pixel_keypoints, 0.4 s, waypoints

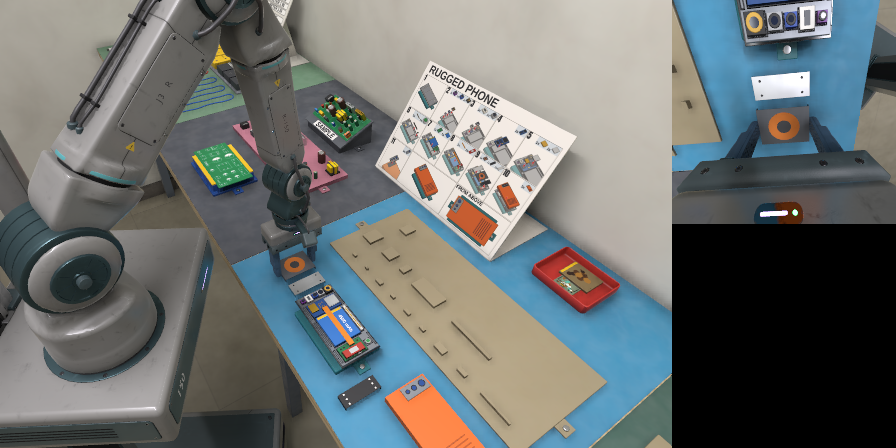R -88 81 952, 0 73 68, -85 36 -40, 70. Base. Camera 1523, 0 -74 -68

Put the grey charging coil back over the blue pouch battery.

R456476459476532460442555463 B499500499
